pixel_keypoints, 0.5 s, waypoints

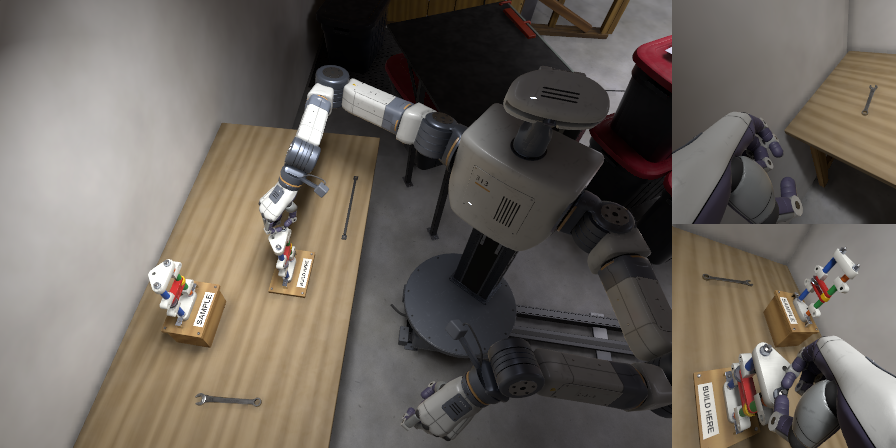R -143 13 1156, 6 60 80, -79 52 -33, 3, tips 18 33 107, 18 57 108, 7 45 74, -9 41 66, -21 40 60. L 153 343 822, -24 33 91, 71 -58 40, 14, tips 17 -26 107, 17 -68 108, 6 -43 74, -10 -40 66, -22 -39 60. Base. Camera 1157, -4 -56 -83

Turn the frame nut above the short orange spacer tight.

R438463500450502501441510499t490500500i510501500m500500500r500500499l500500500 L609771500t500500500i500500500m500500500r500500500l500500500 B500500500
